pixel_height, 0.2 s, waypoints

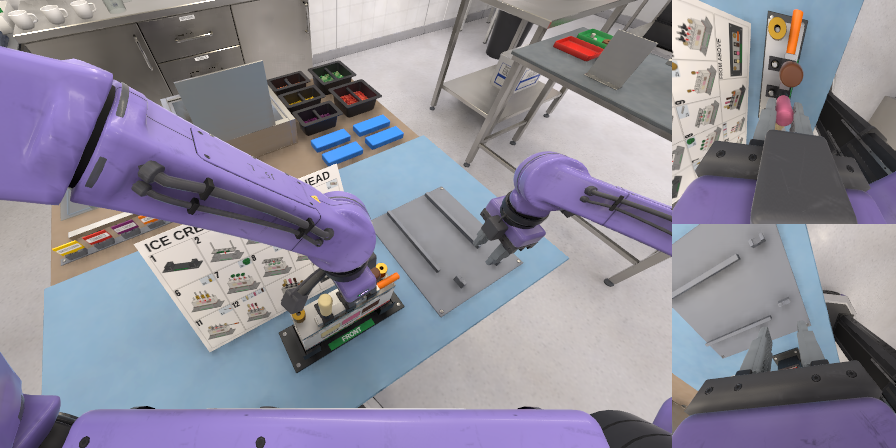R 321 517 298, 0 100 0, 29 0 -96, 37. L 25 477 193, 11 99 6, 50 0 -87, 24. Base. Head 0 55. Camera 694, 0 82 58, 100 0 0

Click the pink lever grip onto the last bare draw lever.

R487248176500500500500 L348292203499500500476 B500500500 E500499
